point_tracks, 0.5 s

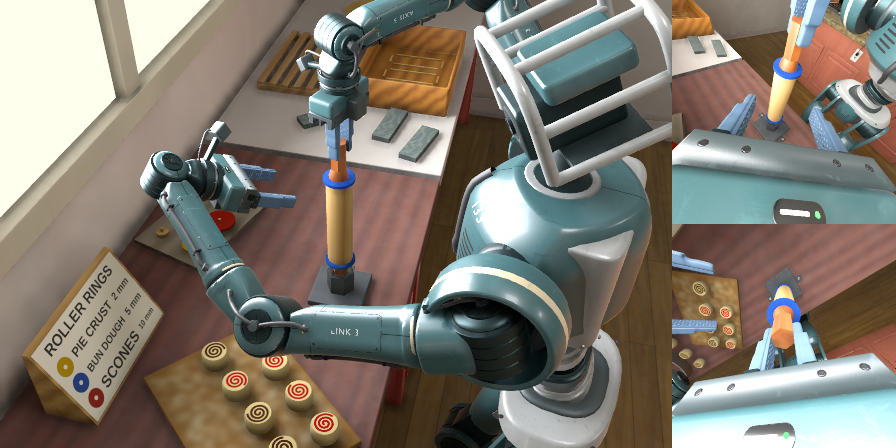R 7 -132 1273, 1 76 65, 57 -53 62, 25. L -100 -62 1265, 81 6 59, 45 57 -69, 75. Base. Camera 1917, 0 -76 -65
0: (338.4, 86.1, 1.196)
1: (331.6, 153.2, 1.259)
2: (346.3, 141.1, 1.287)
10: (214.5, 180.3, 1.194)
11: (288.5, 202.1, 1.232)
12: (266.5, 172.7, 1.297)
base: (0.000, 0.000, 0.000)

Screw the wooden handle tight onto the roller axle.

0: (338.5, 86.1, 1.196)
1: (329.1, 146.3, 1.276)
2: (348.4, 147.6, 1.272)
10: (214.5, 180.5, 1.195)
11: (288.5, 202.2, 1.232)
12: (266.5, 172.9, 1.298)
